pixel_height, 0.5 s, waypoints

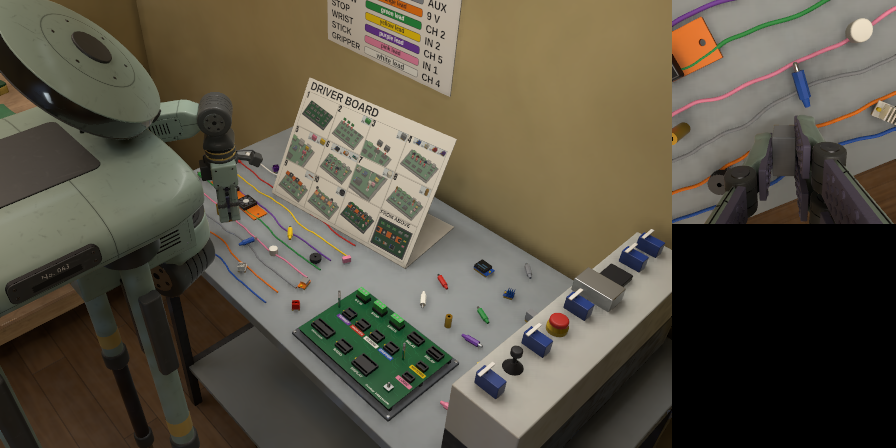R -242 906 1150, 0 100 0, 26 0 -97, 14. Base. Camera 995, 0 63 77, 100 0 0

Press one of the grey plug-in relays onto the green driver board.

R295244097500550500492 B500500500
